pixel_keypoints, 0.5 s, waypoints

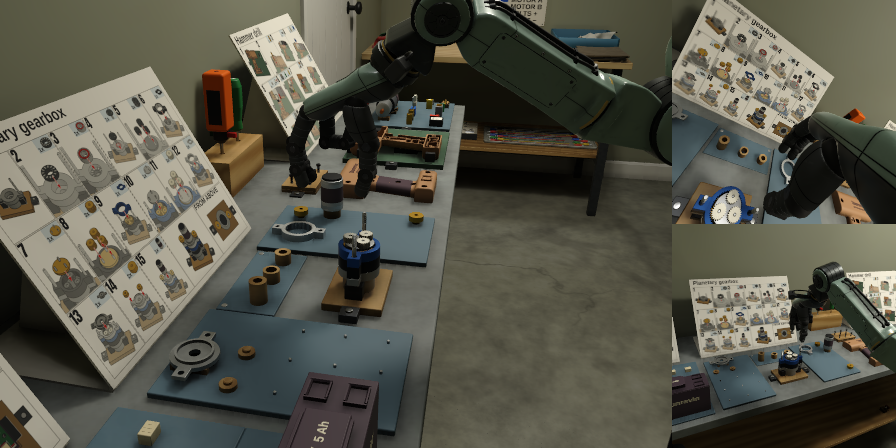R -4 -62 854, -3 91 42, -89 -21 39, 65, tips 20 13 149, 30 98 150, 8 98 150, -13 48 80. Camera 437, 0 -91 -42

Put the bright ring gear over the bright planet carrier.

R474325584488457565462430593t500501500i500500499m501500500r500500500
